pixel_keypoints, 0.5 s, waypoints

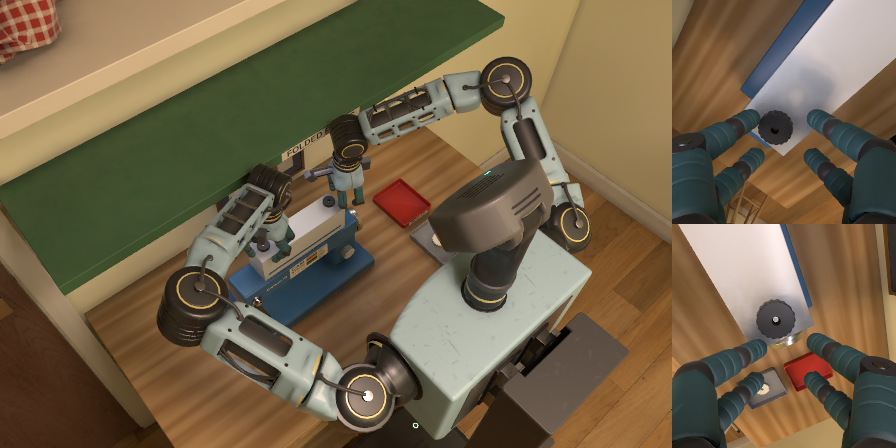R 18 -68 1372, -3 46 89, -31 -85 43, 31, tips 14 -21 130, 19 26 132, -19 25 131, -19 -25 131. L -150 51 1287, -12 55 83, 98 21 0, 36, tips 19 26 131, 19 -27 131, -19 -25 131, -19 25 131. Base. Camera 1349, 0 -58 -81

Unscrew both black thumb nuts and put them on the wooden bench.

R505413500508466502502442499t505498501i500498500m500498500r500502500 L427491498438540499414535498t500500500i500501500m500500501r500499500 B500501501
